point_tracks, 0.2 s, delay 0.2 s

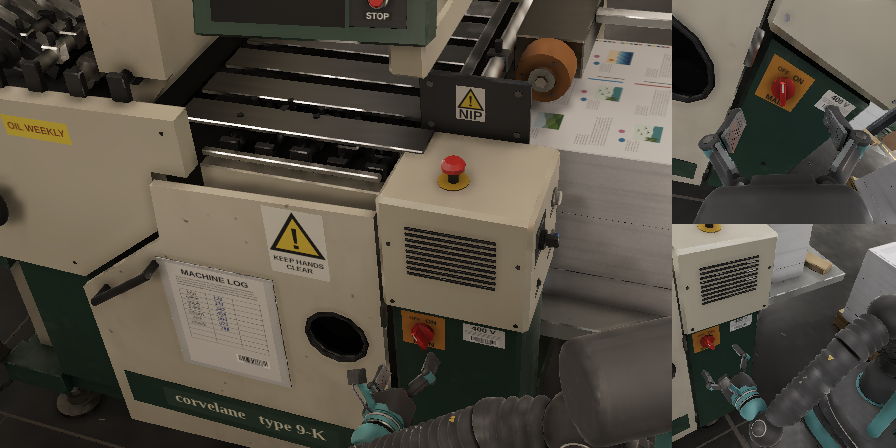R 127 240 1613, 37 -61 70, 73 -29 -63, 96. Camera 1850, -9 -78 -62
0: (385.9, 414.4, 1.528)
1: (383.3, 368.4, 1.649)
2: (435.3, 355.4, 1.576)

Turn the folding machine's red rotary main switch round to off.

0: (374.0, 440.6, 1.490)
1: (372.4, 391.6, 1.611)
2: (425.2, 379.5, 1.538)
